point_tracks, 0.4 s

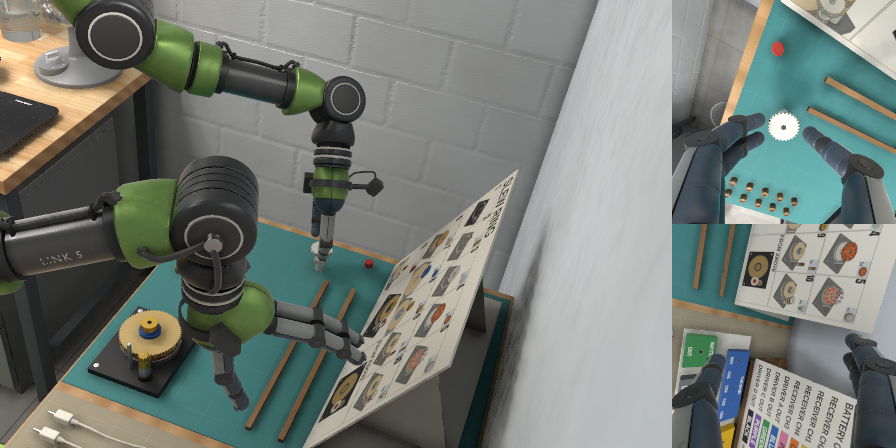R -45 160 787, 53 63 57, 84 -45 -29, 126, tips 0 -75 146, 12 74 147, -12 74 147. L -22 28 1227, -11 77 63, 3 63 -78, 41, tips 0 29 146, 12 -28 147, -12 -29 147. Camera 854, 11 -77 -62
0: (224.0, 309.5, 0.719)
1: (238.3, 398.0, 0.809)
2: (350.9, 344.9, 0.766)
3: (0.000, -0.075, 0.146)
4: (0.012, 0.074, 0.147)
5: (-0.012, 0.074, 0.147)
10: (329.5, 181.8, 1.152)
11: (322.3, 251.7, 1.204)
12: (321.7, 228.2, 1.251)
13: (0.000, 0.029, 0.146)
14: (0.012, -0.028, 0.147)
15: (-0.012, -0.029, 0.147)

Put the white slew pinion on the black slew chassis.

0: (223.9, 309.5, 0.719)
1: (238.1, 398.0, 0.809)
2: (350.8, 344.9, 0.766)
10: (328.5, 188.4, 1.161)
11: (321.5, 257.6, 1.212)
12: (321.0, 233.9, 1.259)
14: (0.012, -0.029, 0.147)
